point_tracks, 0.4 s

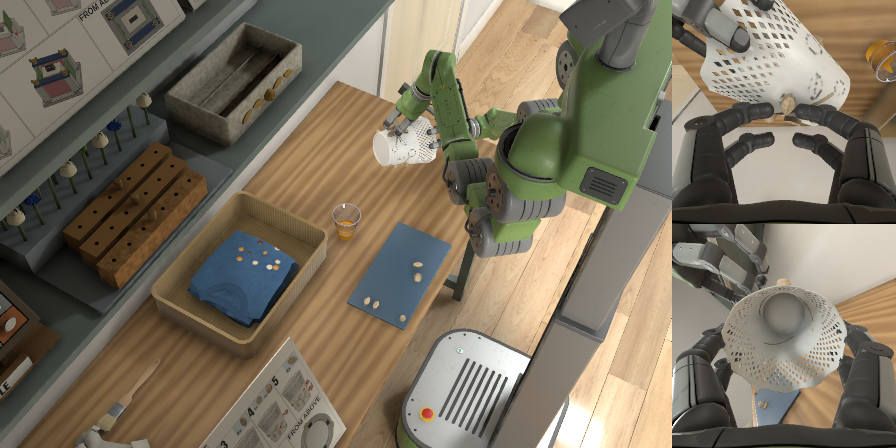R 227 -226 2028, -89 23 -40, -41 -3 91, 112, tips 18 -65 147, 18 63 147, -18 64 147, -18 -62 147. L 162 -261 1967, -31 41 86, -57 64 -51, 20, tips 18 18 131, 18 -18 131, -18 -18 130, -18 18 130. Base. Camera 1606, 3 -62 -78
0: (455.5, 131.3, 2.076)
1: (432.0, 137.7, 1.968)
2: (406.7, 141.3, 2.088)
3: (0.018, -0.065, 0.147)
4: (0.018, 0.063, 0.147)
5: (-0.018, 0.064, 0.147)
6: (-0.018, -0.062, 0.147)
10: (415.4, 98.3, 1.864)
11: (392.8, 127.8, 1.957)
12: (400.9, 119.1, 1.977)
13: (0.018, 0.018, 0.131)
14: (0.018, -0.018, 0.131)
15: (-0.018, -0.018, 0.130)
16: (-0.018, 0.018, 0.130)
base: (0.000, 0.000, 0.000)

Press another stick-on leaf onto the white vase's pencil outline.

0: (455.5, 131.3, 2.076)
1: (430.6, 137.8, 1.974)
2: (408.1, 141.0, 2.081)
3: (0.018, -0.038, 0.150)
4: (0.020, 0.022, 0.148)
5: (-0.016, 0.020, 0.148)
6: (-0.016, -0.026, 0.148)
10: (416.2, 97.0, 1.864)
11: (393.5, 126.6, 1.957)
12: (401.7, 117.8, 1.978)
